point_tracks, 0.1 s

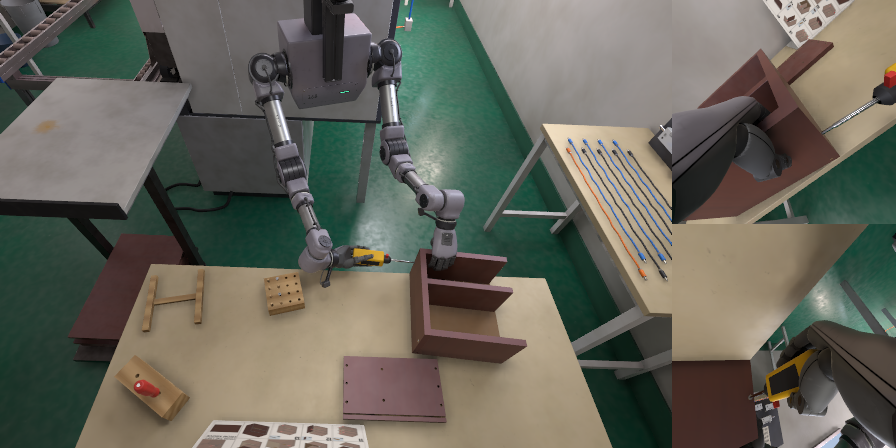R 120 137 1181, 100 5 -3, 3 0 100, 30, tips -11 24 119, 22 62 123, 5 75 125, -14 80 121, -32 67 109. L 330 129 1159, -2 62 78, 10 -78 62, 11, tips 9 -35 123, 22 -61 125, 5 -61 126, -12 -62 122, -31 -62 110. Base. Camera 1855, 3 -61 -79
0: (335.1, 260.4, 1.185)
1: (369.9, 262.9, 1.156)
2: (368.9, 261.3, 1.205)
3: (-0.011, 0.024, 0.119)
4: (0.022, 0.062, 0.123)
5: (0.005, 0.075, 0.125)
6: (-0.014, 0.080, 0.121)
7: (-0.032, 0.067, 0.109)
10: (440.5, 240.3, 1.065)
11: (430.8, 256.8, 1.169)
12: (431.5, 264.5, 1.150)
13: (0.009, -0.035, 0.123)
14: (0.022, -0.061, 0.125)
15: (0.005, -0.061, 0.126)
16: (-0.012, -0.062, 0.122)
17: (-0.031, -0.062, 0.110)
base: (0.000, 0.000, 0.000)

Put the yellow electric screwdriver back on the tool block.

0: (334.8, 259.7, 1.186)
1: (369.4, 261.5, 1.163)
2: (368.8, 260.6, 1.198)
3: (0.020, 0.077, 0.092)
4: (0.020, 0.041, 0.113)
5: (0.005, 0.053, 0.118)
6: (-0.013, 0.071, 0.120)
10: (438.8, 240.9, 1.076)
11: (429.0, 258.1, 1.177)
12: (429.4, 263.1, 1.165)
13: (0.025, -0.087, 0.085)
14: (0.020, -0.030, 0.109)
15: (0.005, -0.042, 0.117)
16: (-0.011, -0.052, 0.119)
17: (-0.031, -0.056, 0.109)
